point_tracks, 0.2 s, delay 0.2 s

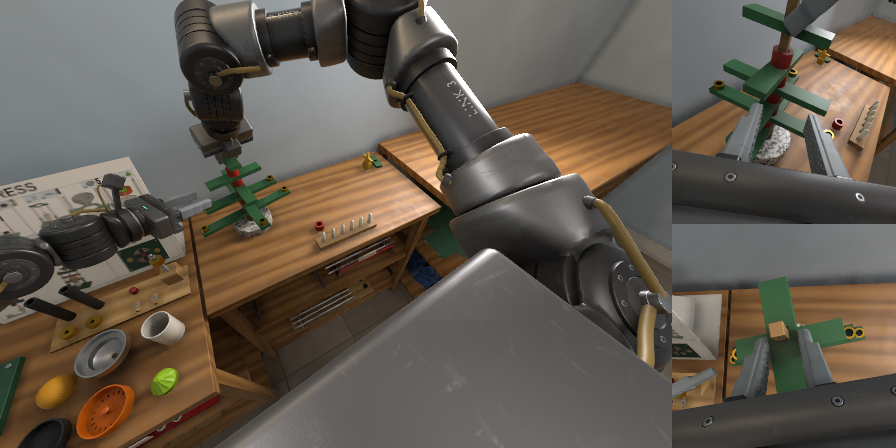R -273 -171 562, -37 19 91, 77 -49 41, 29. L -334 -58 543, 49 -42 76, 86 39 -33, 43. Camera 591, 0 -65 -76
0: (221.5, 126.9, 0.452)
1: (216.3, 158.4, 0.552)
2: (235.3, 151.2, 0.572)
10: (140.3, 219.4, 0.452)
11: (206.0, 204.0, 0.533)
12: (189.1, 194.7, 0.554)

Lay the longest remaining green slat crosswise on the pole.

0: (226.1, 138.8, 0.472)
1: (222.4, 166.2, 0.574)
2: (236.5, 160.6, 0.589)
10: (140.2, 219.4, 0.451)
11: (206.0, 204.0, 0.532)
12: (189.1, 194.6, 0.554)
